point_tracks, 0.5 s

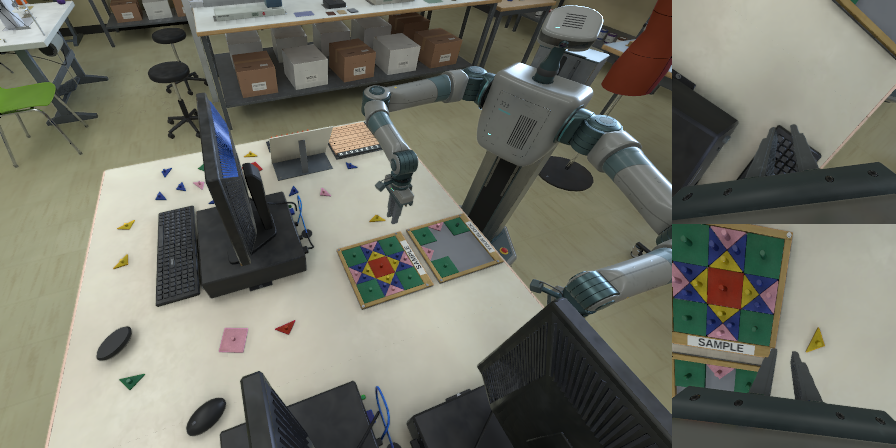R 215 -25 1170, 0 65 76, -35 -71 61, 26. L 563 314 877, 0 65 76, 43 -69 58, 26. Base. Camera 959, 0 -65 -76
0: (396.5, 193.4, 1.079)
1: (394.4, 220.6, 1.156)
2: (388.8, 212.1, 1.184)
10: (555.6, 315.7, 0.785)
11: (532.9, 326.1, 0.890)
12: (532.0, 340.5, 0.863)
base: (0.000, 0.000, 0.000)

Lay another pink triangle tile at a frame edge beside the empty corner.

0: (364.7, 177.2, 1.134)
1: (364.8, 204.0, 1.212)
2: (360.0, 196.4, 1.240)
10: (555.6, 315.7, 0.785)
11: (532.9, 326.2, 0.890)
12: (532.0, 340.5, 0.864)
